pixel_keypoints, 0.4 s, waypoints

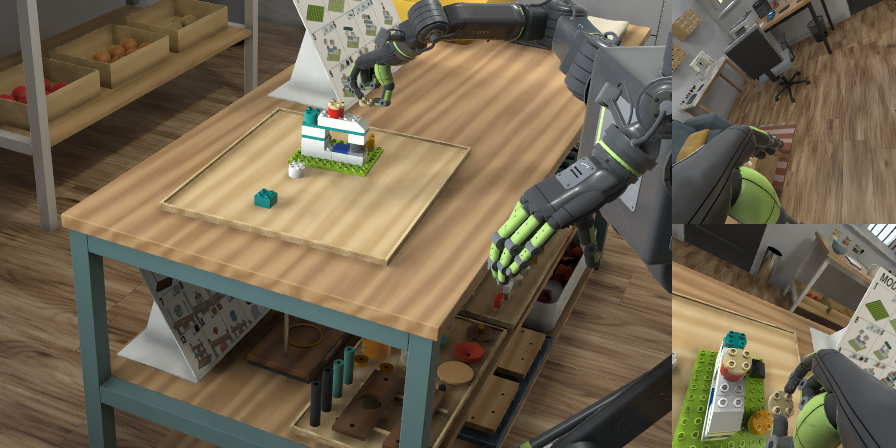R 63 -237 2071, -13 90 43, -70 -39 61, 15, tips 17 26 107, 17 67 108, 6 45 63, -10 43 56, -22 42 51. L 242 44 1215, -5 87 49, 98 -5 19, 96, tips 15 12 123, 21 -106 124, 4 -106 125, -13 -107 122, -28 -104 102. Base. Camera 912, 4 -87 -49

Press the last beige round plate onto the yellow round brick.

R539273518535361520527357515t500504498i501495498m500500500r500500500l500500500 L722416500753550500659559500 B500500500
